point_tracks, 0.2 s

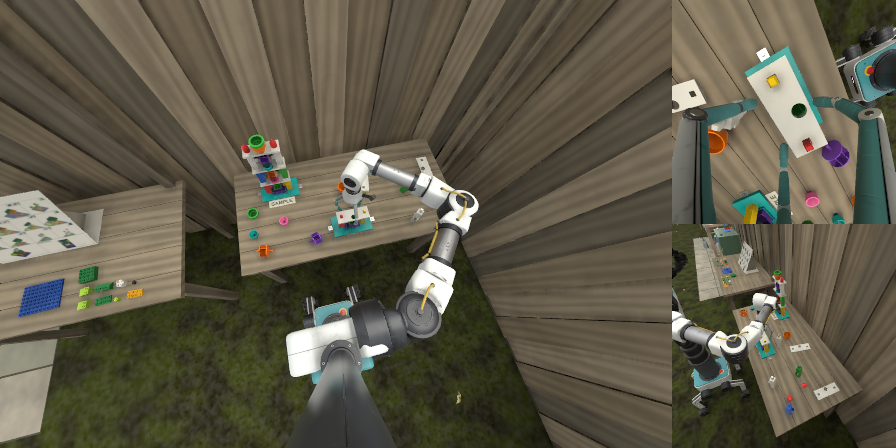R 72 -56 1052, 3 40 92, -71 65 -26, 93, tips 0 -51 200, 49 28 200, -44 25 199. Base. Camera 1082, 0 -36 -93
0: (351.3, 198.3, 0.941)
1: (358.6, 203.4, 1.066)
2: (341.9, 218.8, 1.037)
3: (0.000, -0.051, 0.200)
4: (0.049, 0.028, 0.200)
5: (-0.044, 0.025, 0.199)
base: (0.000, 0.000, 0.000)

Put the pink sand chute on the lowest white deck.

0: (351.3, 198.3, 0.941)
1: (358.4, 203.6, 1.066)
2: (342.0, 218.7, 1.037)
4: (0.045, 0.026, 0.200)
5: (-0.045, 0.025, 0.199)
